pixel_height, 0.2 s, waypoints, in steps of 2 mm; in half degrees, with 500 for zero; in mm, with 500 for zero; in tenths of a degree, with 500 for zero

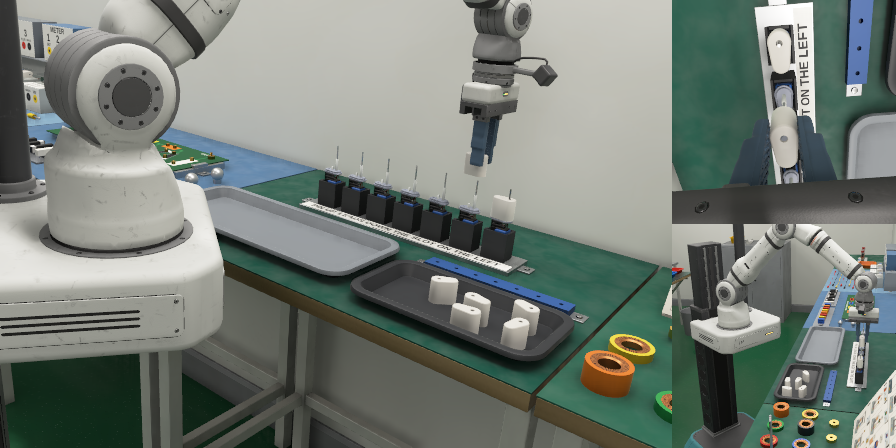R 256 243 1057, -1 100 -1, -63 -1 -78, 21. Base. Camera 1212, 2 33 94, 100 -7 0

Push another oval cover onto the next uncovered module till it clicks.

R479164478500501500494 B500500500
